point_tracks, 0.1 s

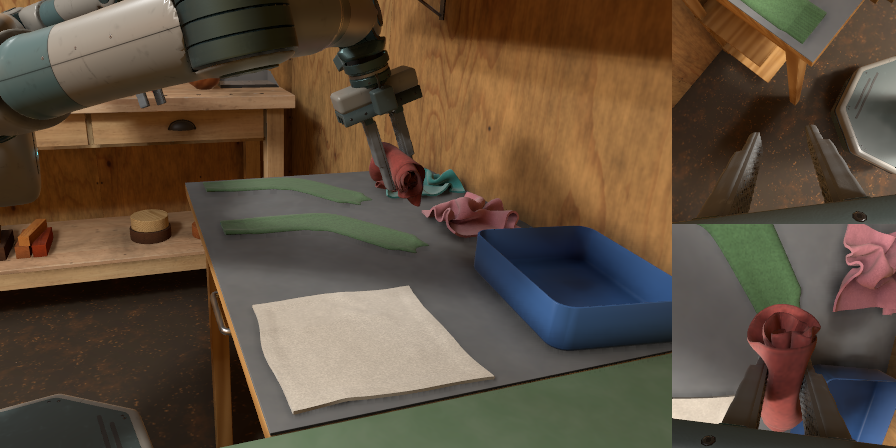R 105 -77 945, 31 85 42, 91 -39 12, 29. L -455 -305 1425, 28 94 20, -42 31 -86, 48. Base. Camera 1203, 3 -94 -35
0: (378.8, 107.8, 0.894)
1: (385.6, 182.0, 0.942)
2: (412.5, 170.5, 0.948)
10: (134.4, 51.7, 1.402)
11: (141.6, 101.8, 1.396)
12: (160.7, 98.4, 1.455)
base: (0.000, 0.000, 0.000)

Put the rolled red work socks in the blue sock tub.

0: (400.7, 114.1, 0.859)
1: (409.9, 190.2, 0.907)
2: (437.4, 177.3, 0.911)
10: (134.3, 51.7, 1.402)
11: (141.6, 101.8, 1.396)
12: (160.6, 98.4, 1.455)
